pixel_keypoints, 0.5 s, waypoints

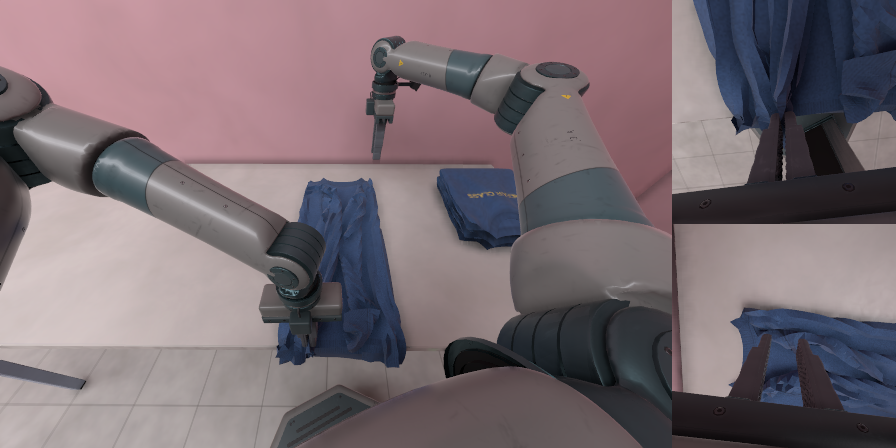R 131 -236 737, 0 70 72, -1 72 -70, 32. L -56 238 466, 0 76 65, 100 -2 2, 5. Base. Head -24 46. Camera 1344, 0 -69 -72

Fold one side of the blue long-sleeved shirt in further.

R544335500 L466627499484671500458671498 B500500500
